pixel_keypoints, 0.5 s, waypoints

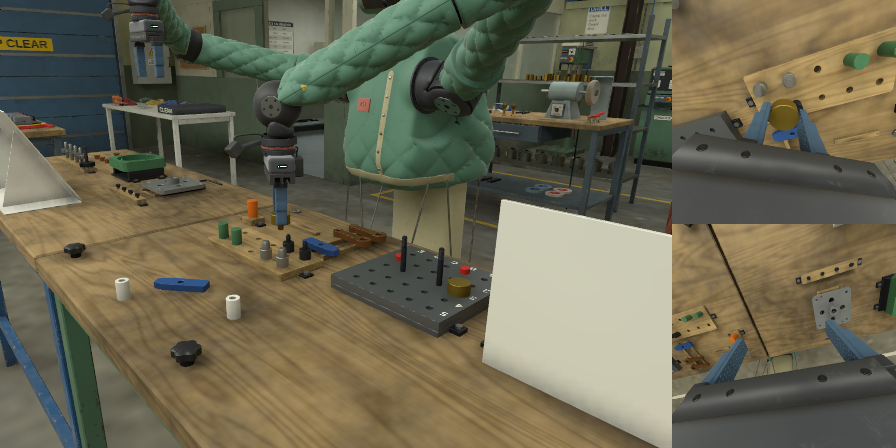R -475 -389 1247, -1 95 31, -64 -24 73, 110. L -109 -18 948, -1 95 31, -22 -30 93, 37. Base. Camera 382, 1 -95 -31

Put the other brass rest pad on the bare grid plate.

R310197498325273499306272499 L538420398532513400540525404
